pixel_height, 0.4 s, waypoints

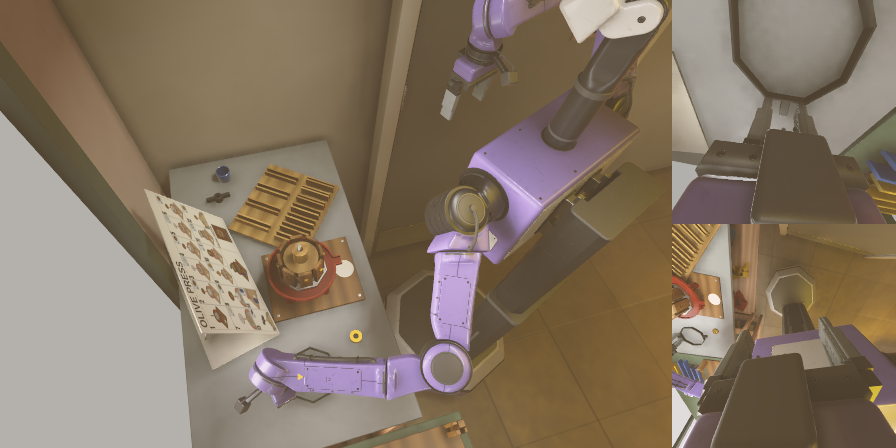R 302 653 720, 0 100 0, 79 0 61, 94. L -111 1069 175, 0 100 0, 46 0 -89, 33. Base. Camera 1085, 2 86 52, 100 -2 0

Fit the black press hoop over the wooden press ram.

R463102432 L281388015500499500467 B500500500
